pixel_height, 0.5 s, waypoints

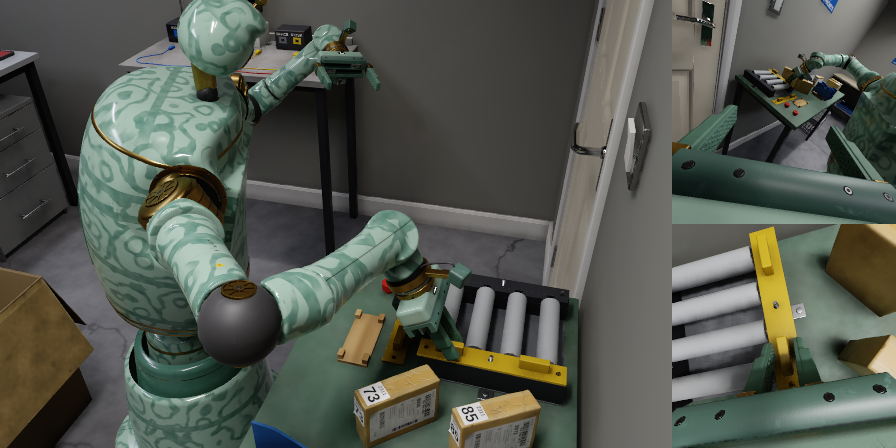R 152 695 675, 48 86 -16, -32 0 -95, 24. L 16 523 1349, 27 17 -95, -94 -17 -30, 110. Base. Camera 760, -2 56 83, 100 4 0

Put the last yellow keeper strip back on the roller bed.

R449326099500490503500 L352083237 B500500500
